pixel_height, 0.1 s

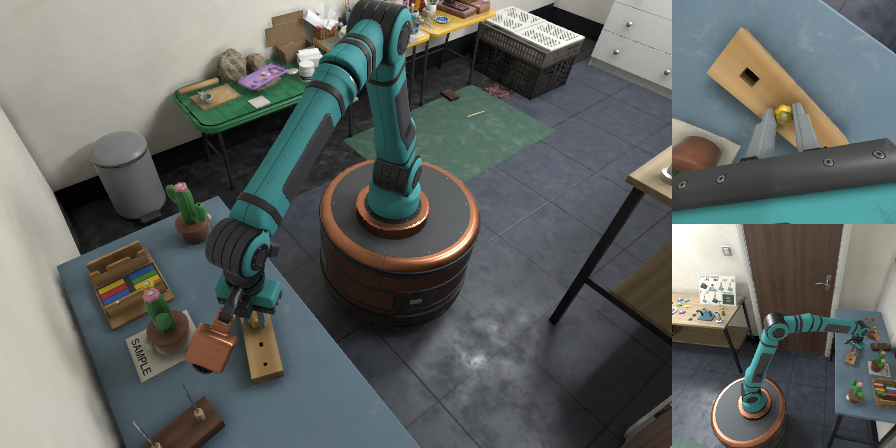R -160 789 485, 0 100 0, 97 0 -23, 21. Base. Camera 836, 0 72 69, 100 0 0

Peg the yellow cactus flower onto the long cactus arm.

R251306082500515500479 B500500500
